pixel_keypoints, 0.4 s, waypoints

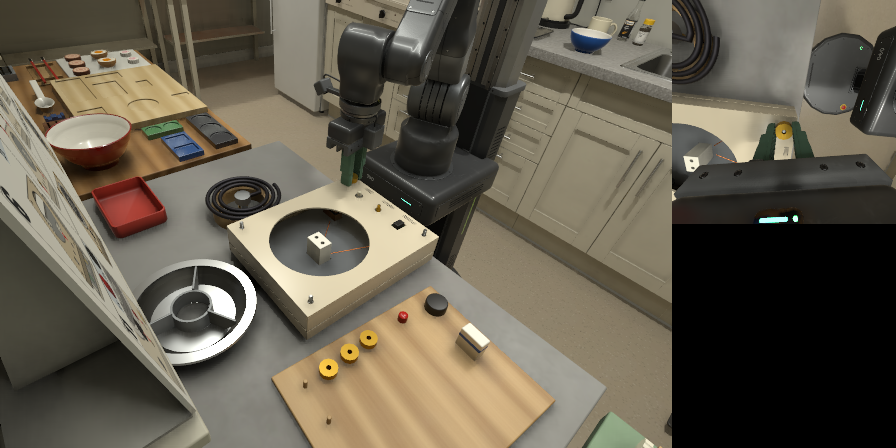R 30 -92 747, -7 76 65, 62 -48 63, 22. Base. Camera 1345, 8 -76 -65

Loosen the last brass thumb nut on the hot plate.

R521338501514430508514422493 B500500500
